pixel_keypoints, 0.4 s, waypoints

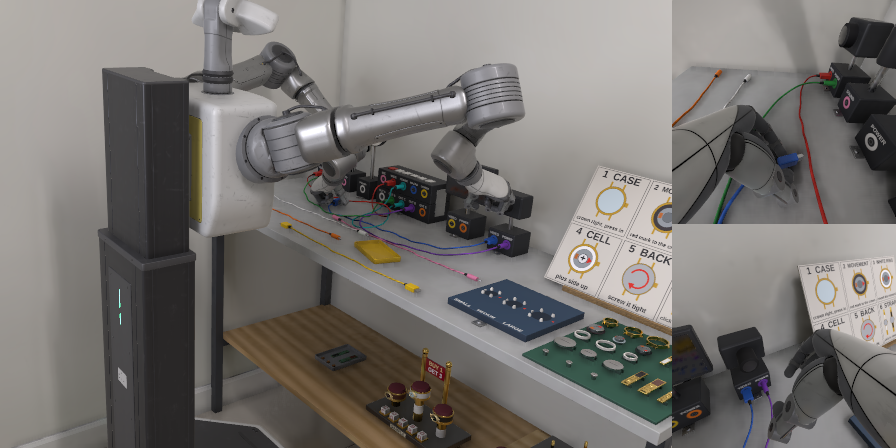R 369 -38 1774, 1 59 81, 99 9 -8, 22, tips 15 24 122, 17 77 124, 7 47 80, -11 44 71. L 2 -62 2210, 38 65 66, 81 12 -58, 7, tips 17 -34 122, 19 -67 124, 7 -47 80, -11 -44 71. Base. Camera 655, 6 -95 -32

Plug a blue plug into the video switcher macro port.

R657429500642474500656477500t500500500m500500500r500500500 L488429498504472500495467501t500500500i500500500m499500500r500500500 B500500500
